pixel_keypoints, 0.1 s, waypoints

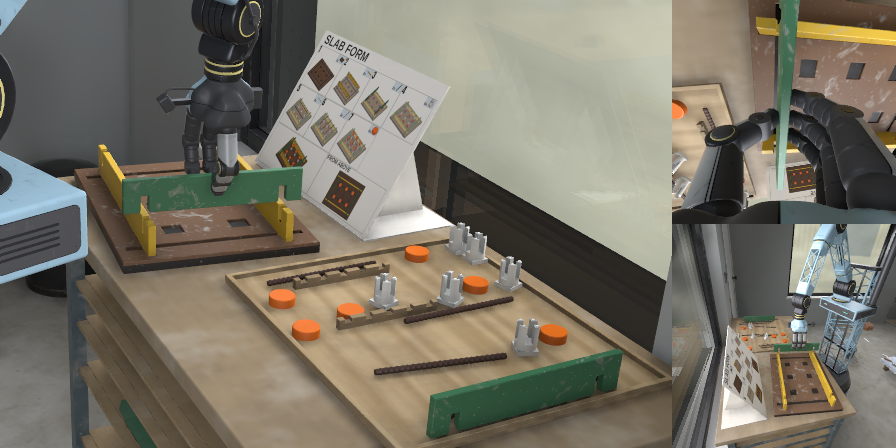R -194 -75 1764, -12 87 48, -38 -48 79, 5, tips 0 -17 175, 30 12 178, 0 12 178, -30 12 177. Camera 1556, 6 -92 -39

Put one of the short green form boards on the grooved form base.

R386327500382433501378425499t500533481i500482492m500482492r500482492
